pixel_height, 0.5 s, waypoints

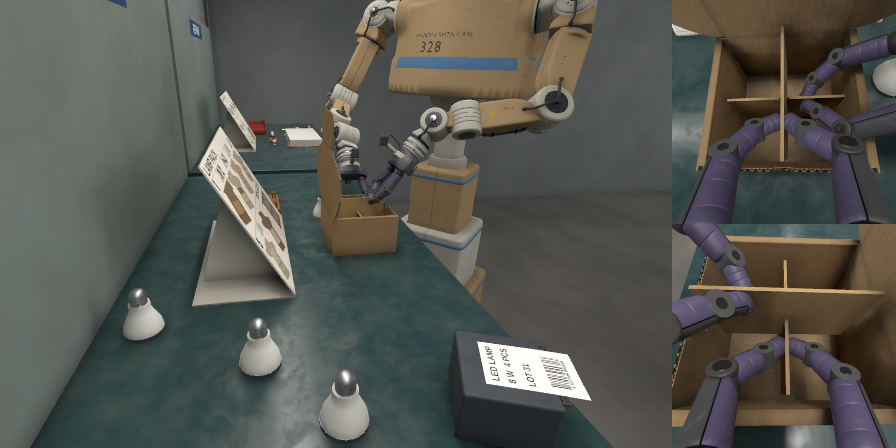R 56 349 930, 12 67 -73, -99 0 -16, 0, tips 0 -5 145, 0 8 146. L 97 311 908, -63 75 -19, -22 5 97, 0, tips 0 5 144, 0 -7 146. Base. Camera 422, 1 39 92, 100 -2 0

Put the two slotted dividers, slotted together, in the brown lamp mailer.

R354209071501500500501t500528482i500457466 L370211075500500500501t500472482i500541469 B500500500
